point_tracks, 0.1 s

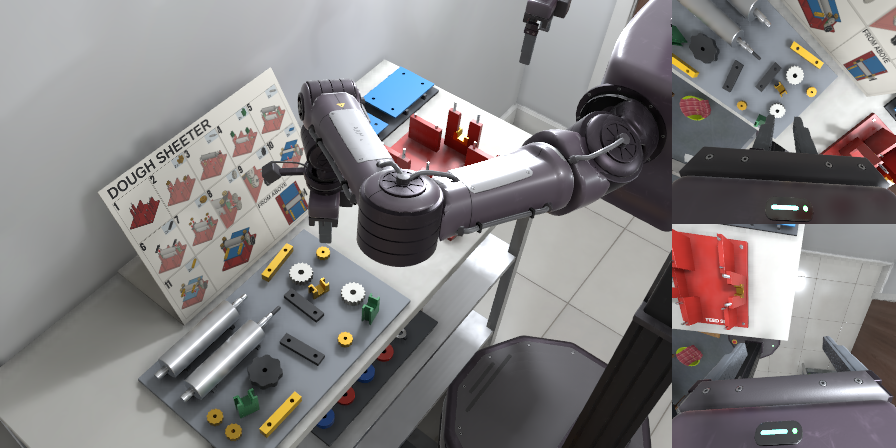R 401 -367 1523, 0 63 77, 47 -68 56, 110. L -17 8 1307, 0 63 78, 7 -77 63, 26. Base. Camera 1206, 0 -63 -77
0: (547.7, -11.9, 1.430)
1: (523.8, 58.3, 1.487)
2: (544.9, 22.9, 1.560)
10: (324.8, 180.7, 1.214)
11: (326.5, 217.2, 1.321)
12: (324.3, 238.2, 1.292)
base: (0.000, 0.000, 0.000)

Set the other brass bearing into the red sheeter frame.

0: (545.2, -11.6, 1.430)
1: (521.6, 58.7, 1.487)
2: (542.8, 23.1, 1.559)
10: (322.2, 182.2, 1.215)
11: (324.2, 218.6, 1.323)
12: (322.0, 239.6, 1.294)
base: (0.000, -0.001, 0.000)
